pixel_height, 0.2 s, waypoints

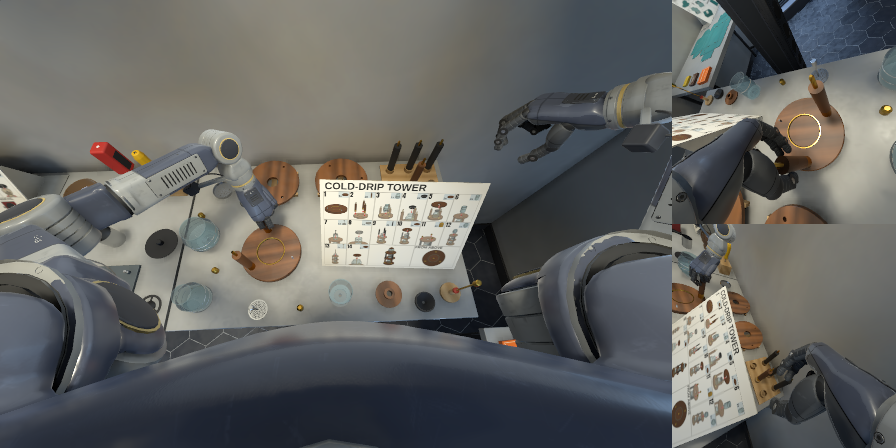R 349 375 326, -3 100 4, -68 -5 74, 33, tips 15 23 125, 24 71 125, 6 71 125, -10 40 66, -22 39 59. L -224 634 306, -17 97 20, -61 -26 75, 29, tips 16 -25 124, 24 -68 125, 7 -69 125, -10 -41 59, -22 -41 53. Base. Head -3 66. Camera 767, 0 91 41, 100 0 0

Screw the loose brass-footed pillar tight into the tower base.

R513149393500500500501t500499500m500500500r500500499l500500500 L258215134500445500501t499500500i500499500m500500500r500501505l501501504 B500500500
